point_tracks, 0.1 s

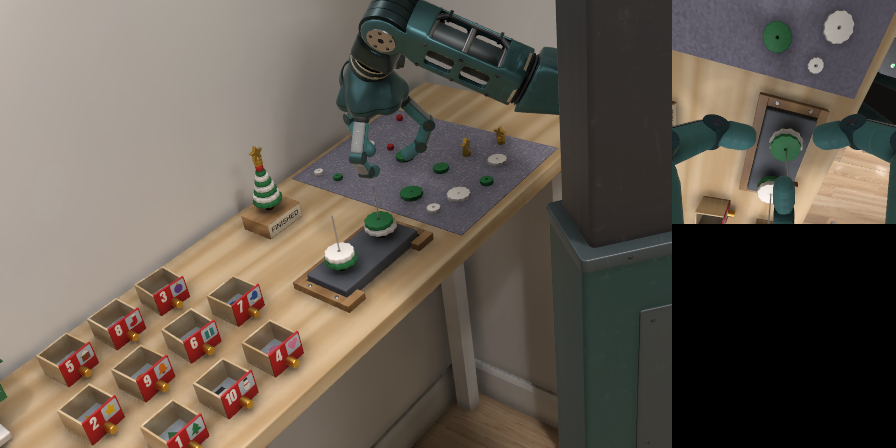R 68 -87 1238, 17 82 55, 54 39 -74, 50, tips 0 -33 138, 29 17 138, -29 17 138. Base. Camera 1592, -17 -81 -55
0: (370.3, 85.8, 1.171)
1: (369.0, 153.7, 1.264)
2: (397.6, 170.2, 1.212)
3: (0.000, -0.033, 0.138)
4: (0.029, 0.017, 0.138)
5: (-0.029, 0.017, 0.138)
base: (0.000, 0.000, 0.000)

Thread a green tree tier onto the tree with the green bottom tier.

0: (382.5, 88.8, 1.217)
1: (380.0, 154.1, 1.309)
2: (408.7, 170.1, 1.257)
3: (0.000, -0.034, 0.138)
4: (0.029, 0.016, 0.138)
